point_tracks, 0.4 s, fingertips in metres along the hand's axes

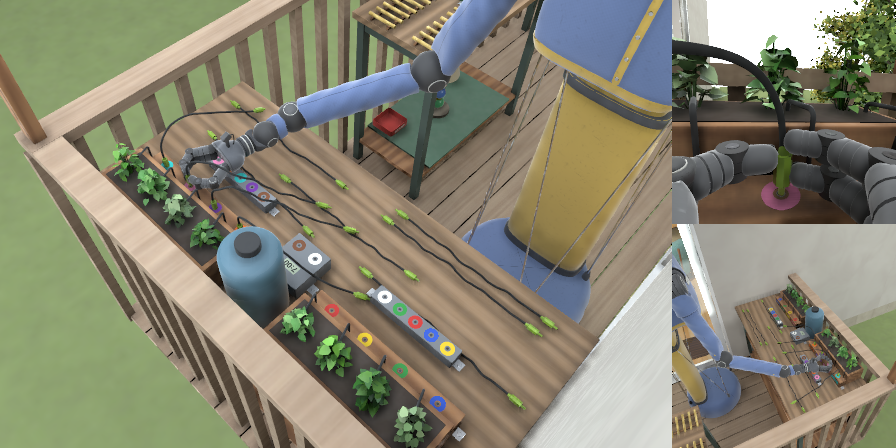R -414 -128 1659, -80 50 -32, -60 -65 47, 6, tips 0 -16 158, 15 9 160, -15 15 160. Base. Camera 2195, 0 -58 -81
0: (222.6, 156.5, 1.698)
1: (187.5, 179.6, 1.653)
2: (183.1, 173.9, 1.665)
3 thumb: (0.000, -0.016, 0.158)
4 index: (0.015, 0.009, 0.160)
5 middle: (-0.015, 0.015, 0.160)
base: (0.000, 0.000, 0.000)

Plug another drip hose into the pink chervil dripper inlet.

0: (222.4, 158.5, 1.703)
1: (186.9, 181.0, 1.659)
2: (183.5, 176.6, 1.669)
3 thumb: (0.000, 0.000, 0.148)
4 index: (0.015, -0.006, 0.151)
5 middle: (-0.015, 0.000, 0.152)
